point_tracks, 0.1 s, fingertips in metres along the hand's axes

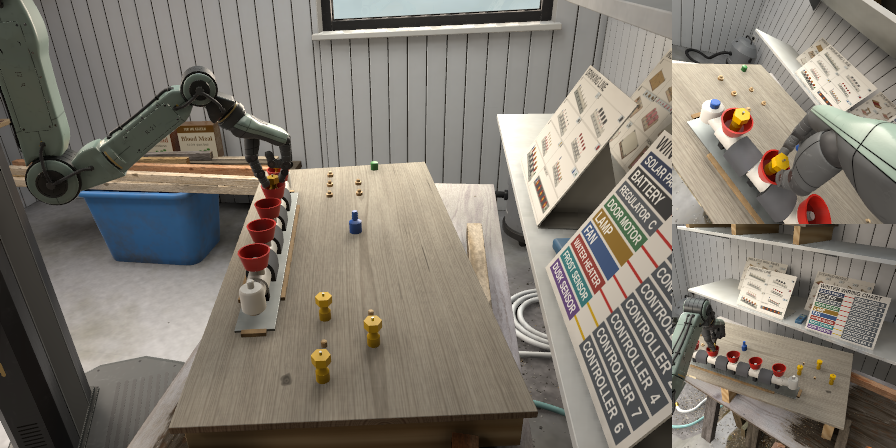R -144 -107 1184, 9 89 44, 95 -21 23, 10, tips 10 35 148, 21 74 149, 8 54 84, -13 50 75. Base. Camera 1264, -7 -90 -44
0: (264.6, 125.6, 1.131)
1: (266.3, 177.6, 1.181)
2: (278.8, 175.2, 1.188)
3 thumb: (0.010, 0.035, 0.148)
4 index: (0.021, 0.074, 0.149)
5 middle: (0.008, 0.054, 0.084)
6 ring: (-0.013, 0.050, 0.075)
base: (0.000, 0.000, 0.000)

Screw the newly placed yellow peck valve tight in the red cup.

0: (264.2, 124.8, 1.132)
1: (264.5, 177.1, 1.181)
2: (279.5, 174.2, 1.189)
3 thumb: (0.019, 0.031, 0.148)
4 index: (0.021, 0.079, 0.150)
5 middle: (0.008, 0.054, 0.083)
base: (0.000, 0.000, 0.001)
